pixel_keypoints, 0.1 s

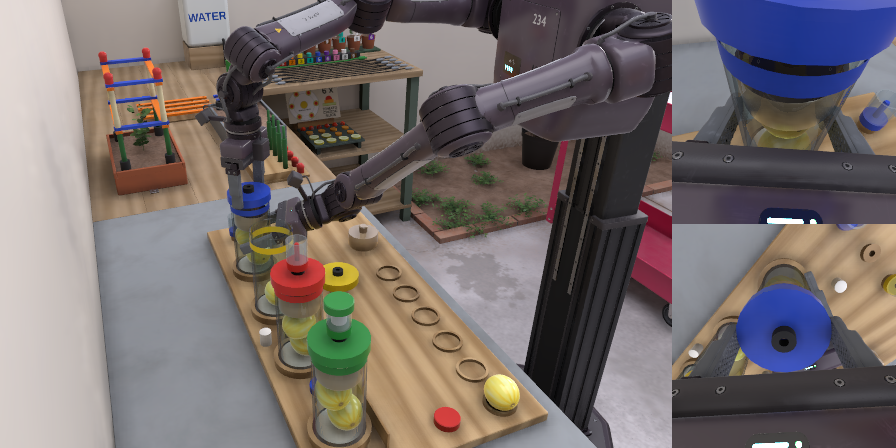R -173 -64 1174, 0 87 49, 32 -47 82, 85. L -180 27 1225, -92 35 16, -3 -49 87, 78. Base. Camera 727, -1 -87 -49

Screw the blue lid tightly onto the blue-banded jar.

R408369502393464515431443489 L465488501415504495411532507 B500500500
